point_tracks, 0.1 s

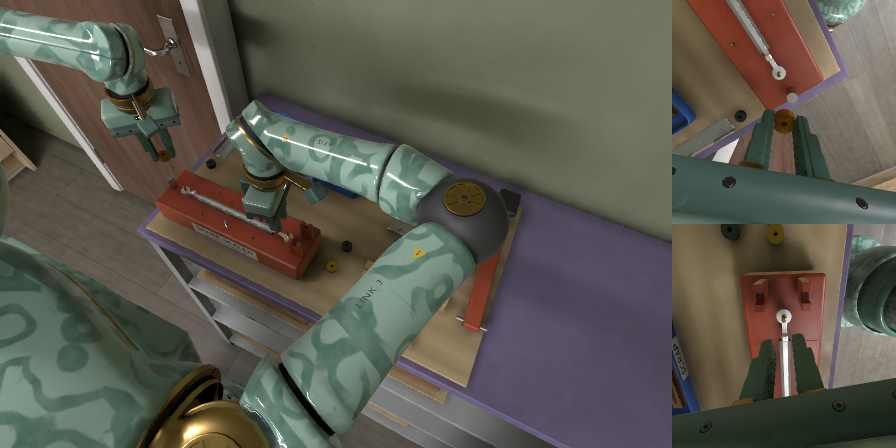R -104 -9 724, -1 53 85, -27 82 -51, 18. L -325 -135 757, -1 54 84, -95 26 -17, 20. Base. Camera 739, 1 -53 -85
0: (268.3, 175.7, 0.623)
1: (280.6, 209.5, 0.734)
2: (273.4, 226.7, 0.715)
10: (135.1, 100.0, 0.656)
11: (150.3, 153.3, 0.754)
12: (172.1, 148.5, 0.760)
base: (0.000, 0.000, 0.000)

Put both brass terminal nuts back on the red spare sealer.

0: (275.5, 173.4, 0.609)
1: (282.0, 204.9, 0.724)
2: (284.9, 229.1, 0.697)
10: (135.2, 100.0, 0.656)
11: (155.8, 152.1, 0.755)
12: (166.8, 149.6, 0.759)
